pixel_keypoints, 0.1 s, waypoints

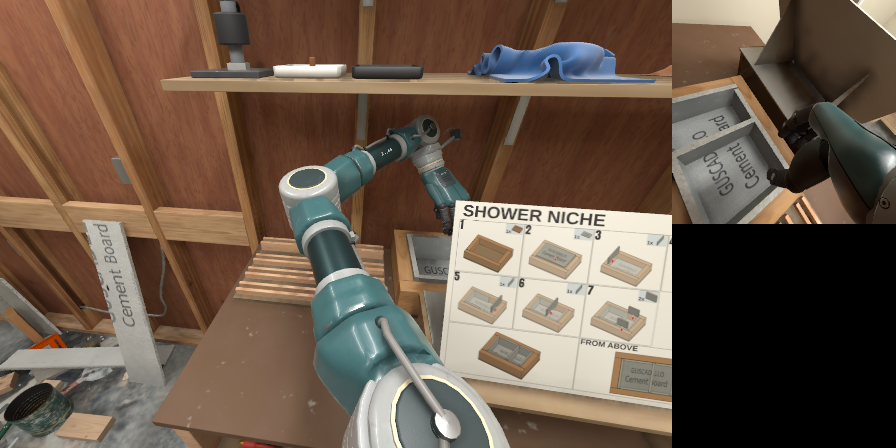R 281 -9 638, 17 76 63, 44 51 -74, 45, tips 14 17 125, 21 76 126, 4 77 125, -13 77 122, -28 78 110. Base. Head -66 33. Camera 596, 0 -84 -55

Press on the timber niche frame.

done
